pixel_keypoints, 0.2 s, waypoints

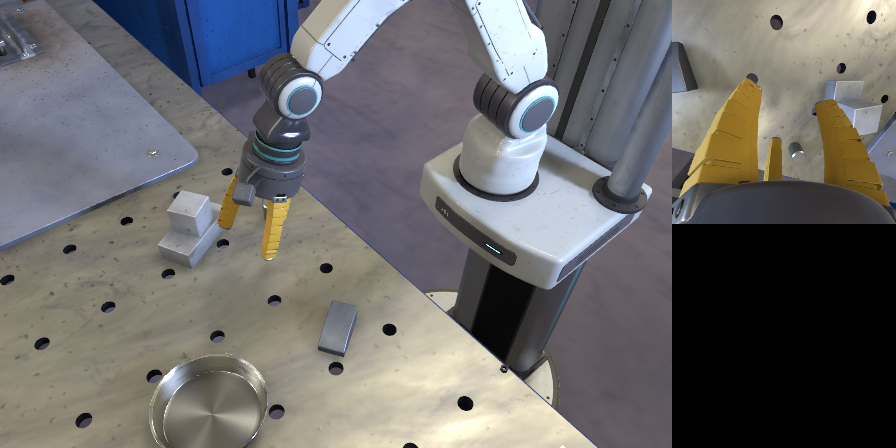R -118 13 878, -25 75 61, -96 -26 -8, 72. Camera 747, 0 -69 -73

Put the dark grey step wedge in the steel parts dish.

R461435475475542479417527473
